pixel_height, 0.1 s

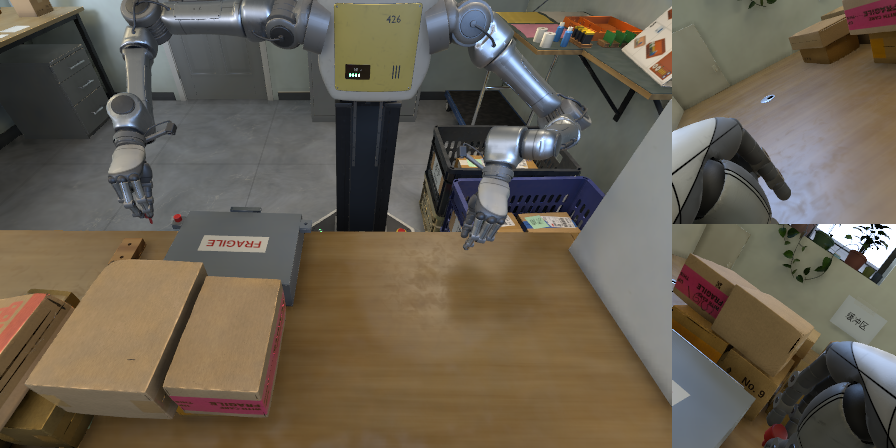R -439 519 594, 9 93 -34, 12 -35 -93, 7, tips 17 39 133, 26 64 135, 6 61 135, -11 47 60. L 302 588 563, -23 96 -13, 15 16 98, 16, tips 15 -28 134, 16 -73 136, 7 -47 80, -11 -43 72. Base. Camera 682, -1 69 72, 100 1 0

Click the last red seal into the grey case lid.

R155209164502499500493t498518493i498489496m500492496r500499500 L465238094500500500501t500500500i500500500m500500500r500500499 B500500500
